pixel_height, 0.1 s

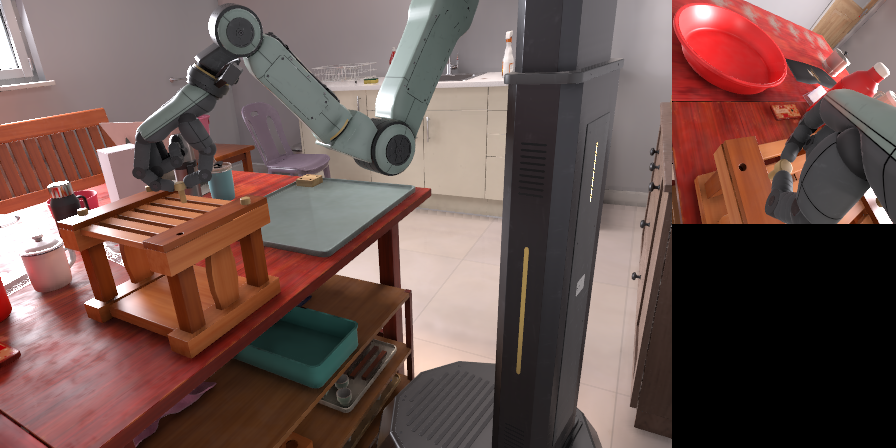R -268 199 714, -1 100 0, -98 -1 -19, 4, tips 23 39 128, 25 70 130, 8 54 76, -13 52 67. Base. Camera 469, -3 36 93, 100 9 0

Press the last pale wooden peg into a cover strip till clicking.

R172203256499497501496t501505498i501494497m500500500r500500500
